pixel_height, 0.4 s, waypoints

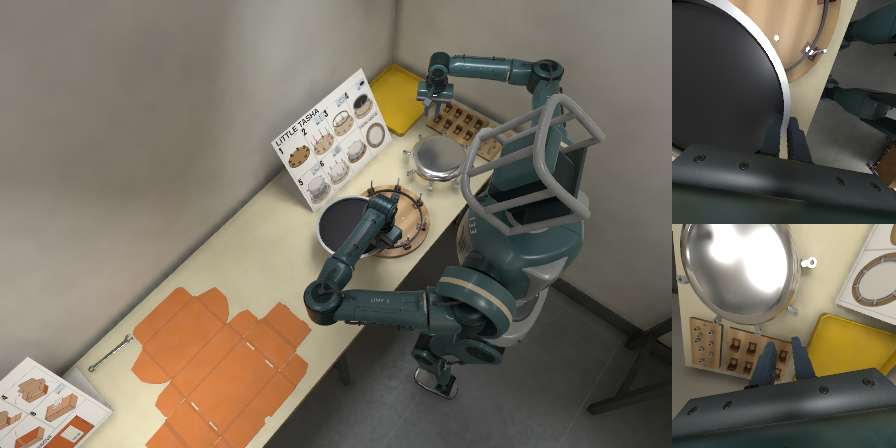R 250 1216 1090, 1 100 0, -98 0 20, 22. L 54 1233 604, -1 100 -1, 76 0 -66, 10. Base. Camera 1381, -6 88 48, 100 6 0

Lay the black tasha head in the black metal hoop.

R430112166 L417219133501500500490 B500500500
